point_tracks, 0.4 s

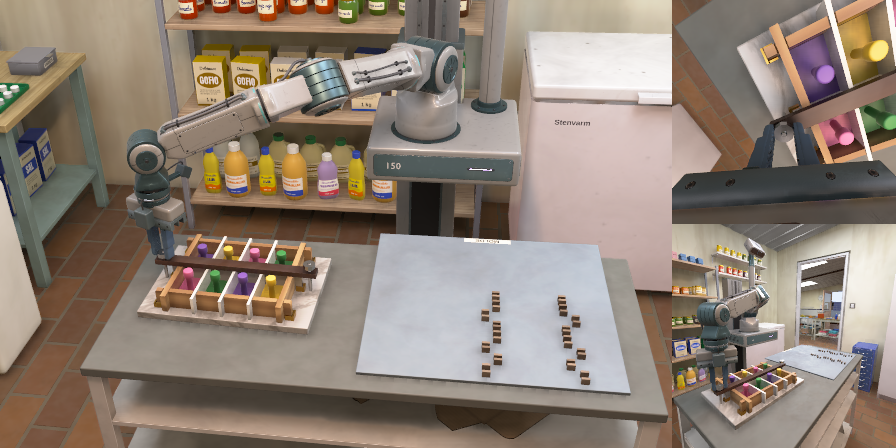R -352 53 1660, 3 85 53, 86 25 -44, 23. Base. Camera 1009, -3 -84 -54
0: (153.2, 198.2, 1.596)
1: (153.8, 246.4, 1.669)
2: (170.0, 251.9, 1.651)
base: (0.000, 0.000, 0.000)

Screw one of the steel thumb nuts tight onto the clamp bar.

0: (153.0, 198.3, 1.596)
1: (157.8, 247.9, 1.664)
2: (165.4, 250.5, 1.655)
